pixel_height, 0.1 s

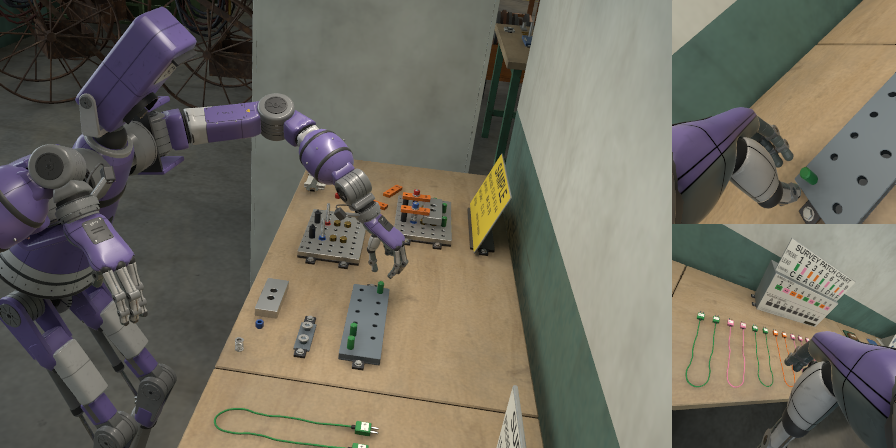R -307 636 872, 0 100 0, 76 0 -65, 96, tips 15 -12 123, 21 106 124, 4 106 125, -13 107 122. L 180 875 1373, 0 100 0, -92 0 40, 28, tips 15 -25 125, 24 -68 125, 6 -69 125, -10 -40 66. Base. Camera 954, 3 48 88, 100 -7 0

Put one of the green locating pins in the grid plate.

R117295318t500500500 L381274069500500500501t500500500m500501500r500500500 B500500500
